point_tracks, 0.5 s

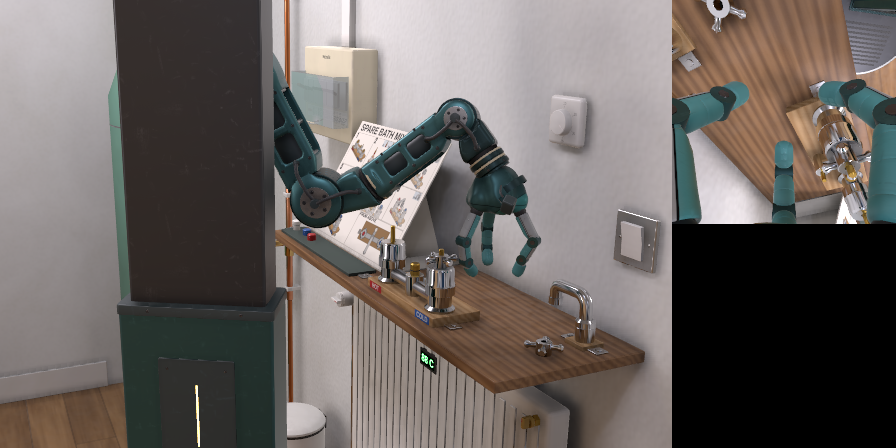R 256 65 1323, -1 97 24, -87 -13 48, 66, tips 0 -41 152, 36 21 152, -36 21 152. Base. Camera 1458, 0 -97 -24
0: (495.9, 191.2, 1.294)
1: (517.2, 267.1, 1.302)
2: (466.8, 259.0, 1.343)
3: (0.000, -0.041, 0.152)
4: (0.036, 0.021, 0.152)
5: (-0.036, 0.021, 0.152)
base: (0.000, 0.000, 0.000)

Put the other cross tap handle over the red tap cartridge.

0: (548.3, 229.4, 1.241)
1: (570.4, 308.6, 1.246)
2: (517.8, 298.3, 1.293)
4: (0.035, 0.020, 0.152)
5: (-0.035, 0.020, 0.152)
